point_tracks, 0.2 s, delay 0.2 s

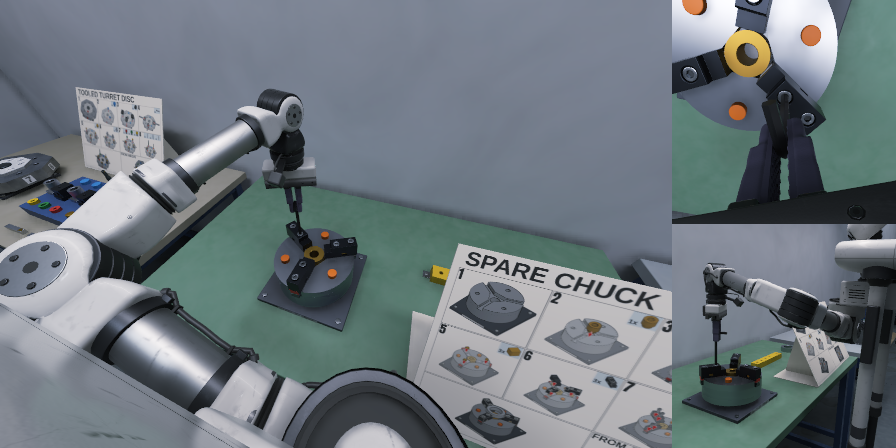R -101 -44 563, 0 72 69, -99 8 -9, 8. Base. Camera 613, 0 -72 -70
0: (287.9, 162.1, 0.479)
1: (300.3, 205.1, 0.564)
2: (289.2, 206.0, 0.561)
base: (0.000, 0.000, 0.000)

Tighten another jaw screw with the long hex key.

0: (286.2, 161.8, 0.481)
1: (295.7, 206.9, 0.559)
2: (291.0, 203.2, 0.569)
